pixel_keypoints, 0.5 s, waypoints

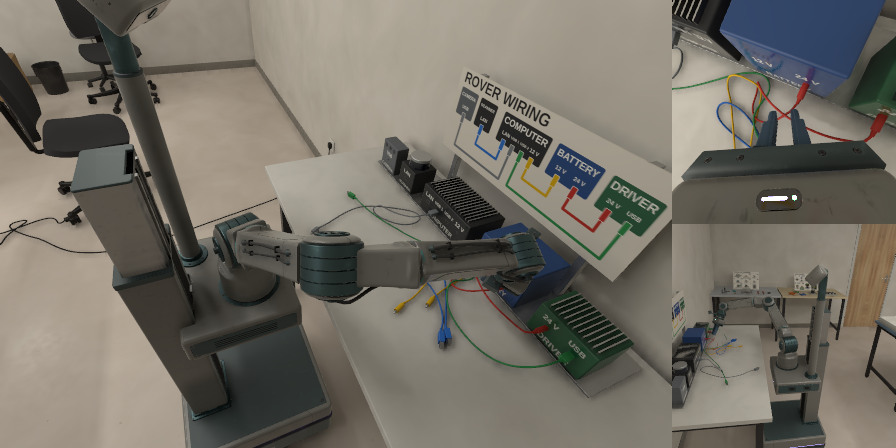R 374 136 833, 18 35 92, 77 53 -36, 19. Base. Camera 1540, 4 -74 -67

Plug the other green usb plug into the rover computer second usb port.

R613485660585502632598509652 B500500500
